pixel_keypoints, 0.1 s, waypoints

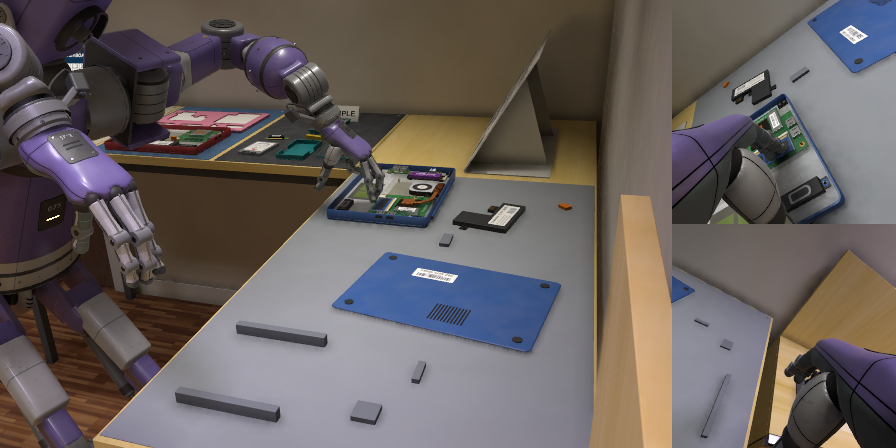R -233 32 702, 5 92 39, 82 18 -54, 96, tips 15 -12 123, 21 106 124, 4 106 125, -13 107 122. L 22 -68 1337, -8 89 44, -96 -19 22, 96, tips 15 11 123, 24 -104 125, 6 -103 125, -10 -41 66. Base. Camera 514, -5 -92 -39

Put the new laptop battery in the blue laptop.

R258381500 L523360497493441492543452499t500489501i500508501m500509500r500500500 B500500500
